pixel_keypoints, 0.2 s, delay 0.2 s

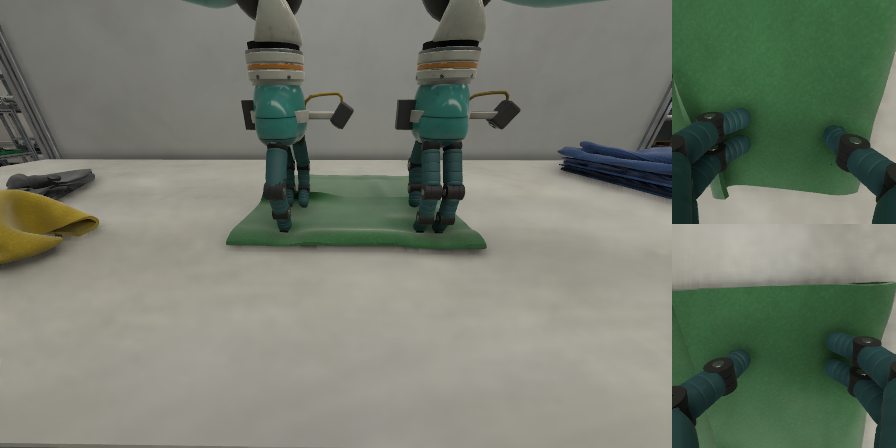R 117 -23 330, 1 87 48, -4 48 -87, 58, tips 0 -35 145, 12 40 146, -12 40 146. L -63 -24 333, 1 88 48, -5 48 -87, 56, tips 0 39 145, 12 -33 146, -12 -34 146. Base. Head 0 25. Camera 943, 0 -91 -42

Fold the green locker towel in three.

R599333517575456528593497499t500493500i500505500m500507501 L445333517448495495461455530t500509500i500493500m500493500 B500500500 E500500
